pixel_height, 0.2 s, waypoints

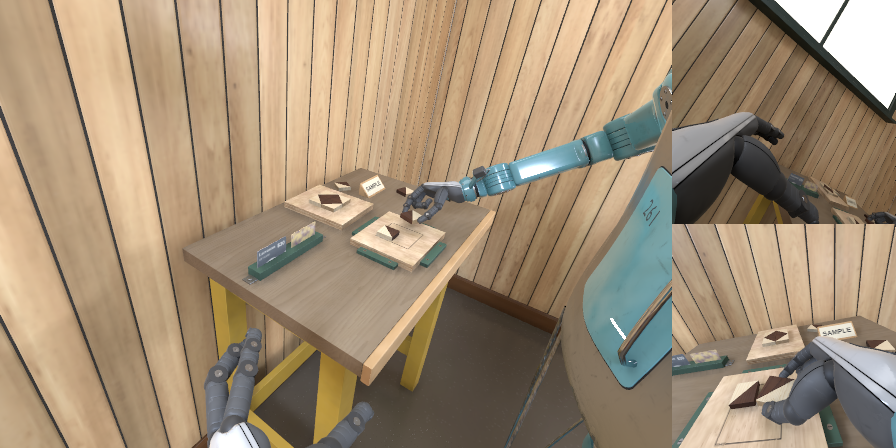R 234 414 816, -65 61 -45, -57 0 82, 26, tips 16 17 125, 15 70 126, 7 45 63. L -6 277 207, 31 12 94, 89 32 -33, 96, tips 15 12 123, 21 -106 124, 4 -106 125. Base. Camera 476, 4 49 87, 100 -8 0

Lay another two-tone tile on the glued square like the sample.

R413216059500481500485t501511498i501489498m500500500 L303378199 B500500500
